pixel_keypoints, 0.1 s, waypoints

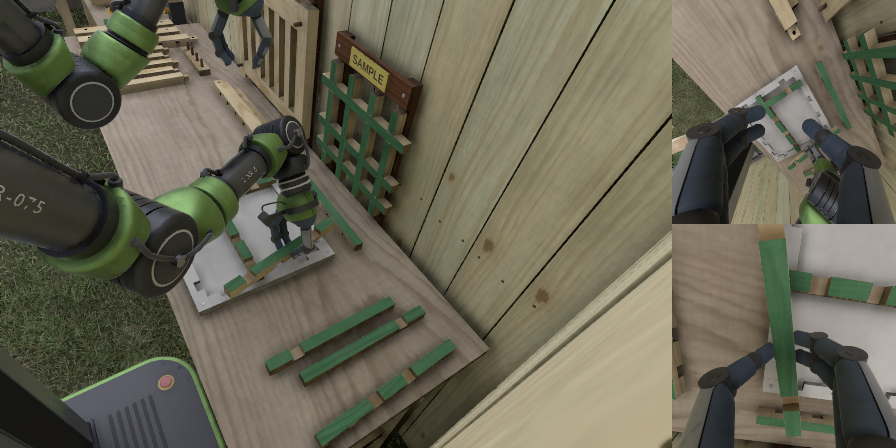R -98 50 828, -20 74 65, -71 -56 42, 16, tips 0 -17 144, 12 17 146, -12 17 146. L -194 -346 810, -11 68 73, 99 15 1, 40, tips 0 29 145, 12 -28 147, -12 -28 147. Base. Camera 721, 11 -68 -73

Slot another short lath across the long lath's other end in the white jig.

R440466502435534505430524500t500517493i500485494m500485494 L403156498421254499392247499t500501500i500500499m500500499 B500500500
